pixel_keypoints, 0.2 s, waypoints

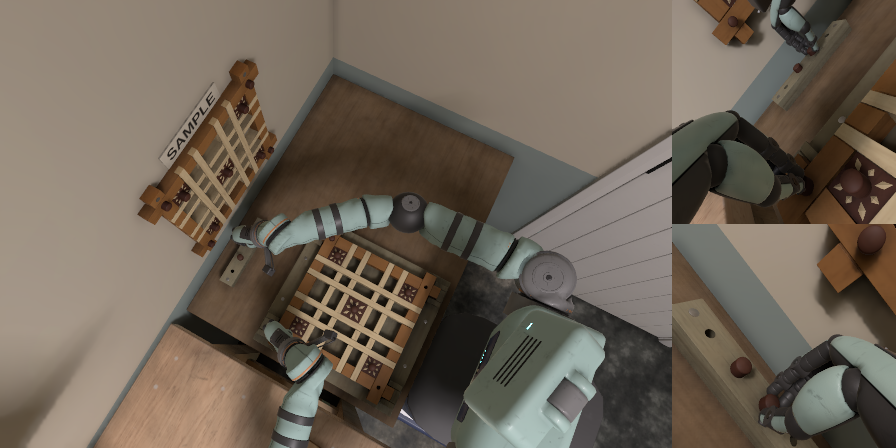R -227 49 1081, -4 27 96, -95 -32 5, 9, tips 12 27 105, 18 50 107, 4 47 105. L -135 256 999, -7 23 97, 81 59 -8, 0, tips 12 -34 104, 18 -42 105, 3 -41 104. Base. Camera 1091, 0 -28 -96

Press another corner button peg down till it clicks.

R403510498415529498408525498t501504499i500494498m500499500 L440659510446662509440655509t501497499i499503499m500500500 B500500500
